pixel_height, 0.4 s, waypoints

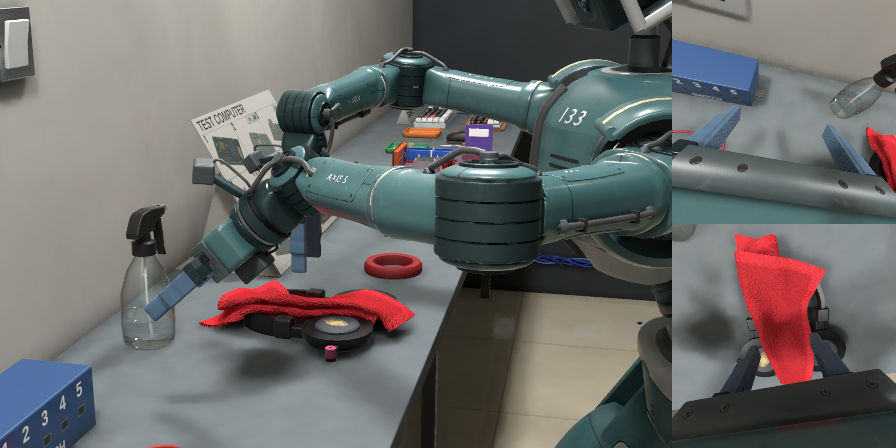R -46 404 1336, 0 100 0, 24 0 97, 66. L -184 363 1068, -72 67 20, 27 0 96, 110. Base. Camera 510, 0 26 97, 100 1 0

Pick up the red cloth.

R306293047500493500500 L179290147 B500500500
